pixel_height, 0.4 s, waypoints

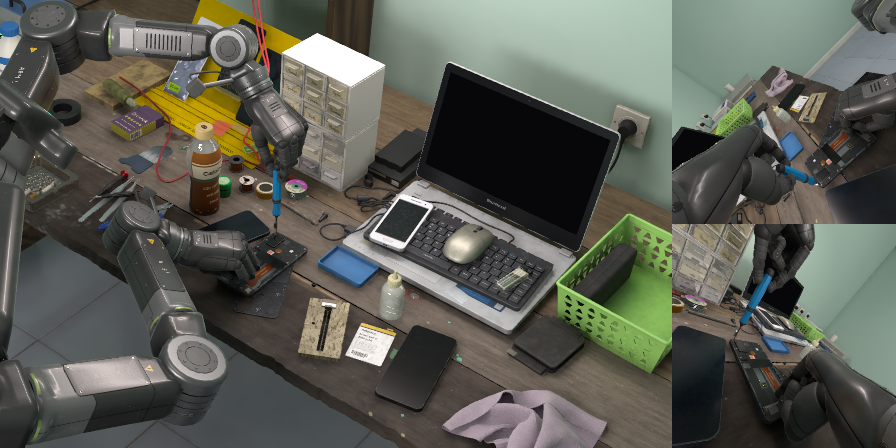R -66 1247 1378, 40 91 13, 90 -42 12, 0, tips 21 44 80, 17 48 125, 6 43 74, -10 40 66, -22 38 60. L -19 1125 1506, 9 100 -3, -71 9 70, 3, tips 15 -33 124, 16 -58 125, 7 -45 62, -10 -43 56, -22 -42 51. Camera 1264, 4 63 77, 100 -7 0

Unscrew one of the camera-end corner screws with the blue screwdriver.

R242276017499499499500t500500500i500499500m500500500r500500500l500500501 L277174137500425499497t503487496i502514495m500501501r500500500l501501501
